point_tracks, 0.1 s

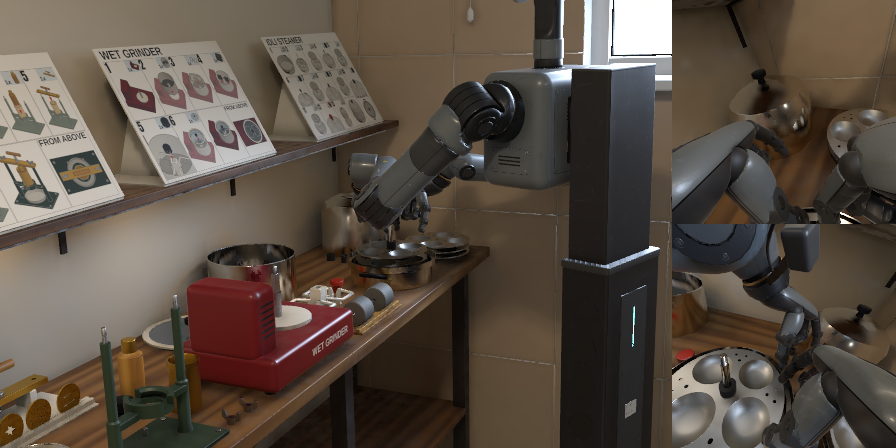R 198 6 2390, -14 99 -10, -74 -4 67, 37, tips 17 10 124, 27 84 126, 6 44 73, -13 40 65. L 118 3 2461, 37 89 29, 35 15 -92, 42, tips 17 -3 123, 27 -89 125, 6 -35 77, -13 -40 67. Base. Camera 1473, -4 -97 -22
0: (415.5, 181.1, 2.402)
1: (418.1, 225.7, 2.371)
2: (401.1, 224.9, 2.409)
3: (0.017, 0.010, 0.124)
4: (0.027, 0.084, 0.126)
5: (0.006, 0.044, 0.073)
6: (-0.013, 0.040, 0.065)
10: (362.4, 184.9, 2.426)
11: (382.6, 226.0, 2.432)
12: (373.6, 222.5, 2.489)
13: (0.017, -0.003, 0.123)
14: (0.027, -0.089, 0.125)
15: (0.006, -0.035, 0.077)
16: (-0.013, -0.040, 0.067)
base: (0.000, 0.000, 0.000)

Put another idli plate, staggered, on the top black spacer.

0: (432.3, 180.1, 2.438)
1: (432.6, 224.4, 2.405)
2: (415.9, 222.5, 2.458)
3: (0.017, 0.003, 0.124)
4: (0.027, 0.089, 0.125)
5: (0.006, 0.044, 0.075)
6: (-0.013, 0.040, 0.067)
10: (374.4, 190.0, 2.471)
11: (394.1, 230.3, 2.478)
12: (385.0, 226.7, 2.535)
13: (0.017, -0.004, 0.124)
14: (0.027, -0.088, 0.125)
16: (-0.013, -0.041, 0.067)
